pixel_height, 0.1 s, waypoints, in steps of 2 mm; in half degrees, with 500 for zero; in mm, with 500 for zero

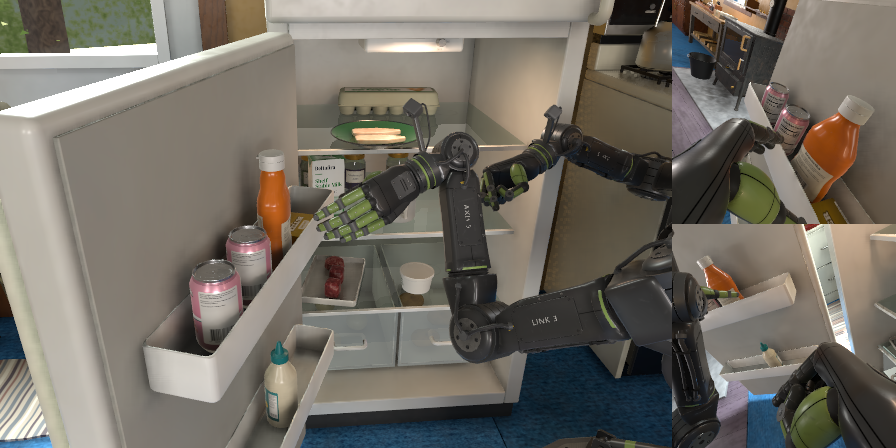R 314 424 979, -28 52 -81, -92 8 37, 0, tips 21 44 80, 17 48 125, 6 43 74, -10 41 66, -23 39 60. L -2 365 835, -83 50 24, 32 7 94, 96, tips 15 12 123, 21 -104 125, 4 -107 125, -13 -107 122, -28 -104 102. Camera 1237, 0 43 90, 100 0 0

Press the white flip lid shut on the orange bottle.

R495205406500499500500t501499500i500501500m500500500r500500501l500500500 L343206435501506504500t500500500i499498499m500500499r500500500l500500500
